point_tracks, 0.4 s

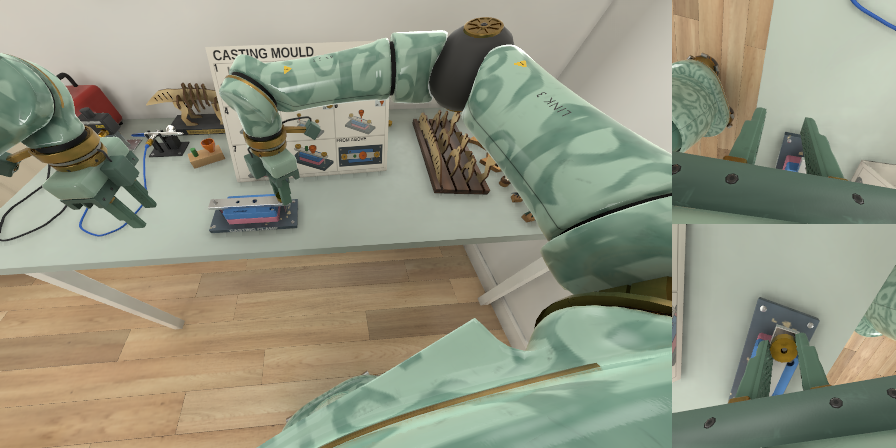R -119 -65 494, 1 60 80, 61 63 -48, 25. L -362 -23 418, 0 59 81, -7 -80 59, 38. Base. Camera 431, 0 -59 -80
0: (267.9, 145.7, 0.398)
1: (276.2, 187.8, 0.505)
2: (286.5, 199.5, 0.483)
10: (81.8, 157.6, 0.321)
11: (147.3, 199.3, 0.435)
12: (133.6, 223.4, 0.400)
base: (0.000, 0.000, 0.000)

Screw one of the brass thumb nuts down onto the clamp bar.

0: (267.6, 145.6, 0.397)
1: (284.3, 186.9, 0.505)
2: (277.6, 199.9, 0.482)
10: (81.6, 157.6, 0.320)
11: (147.3, 199.2, 0.434)
12: (133.5, 223.3, 0.400)
